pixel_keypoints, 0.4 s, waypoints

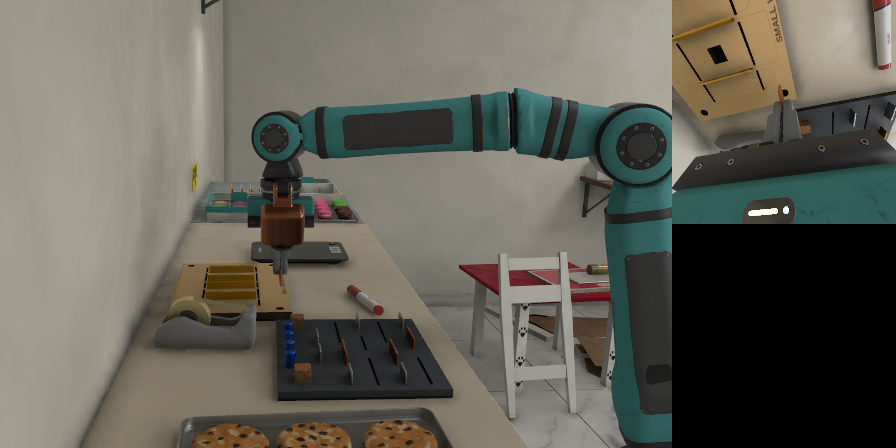R -96 74 1172, -2 98 20, 99 0 12, 2. Base. Camera 404, 3 -98 -20

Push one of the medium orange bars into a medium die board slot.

R388442599384535597393535597 B500500500
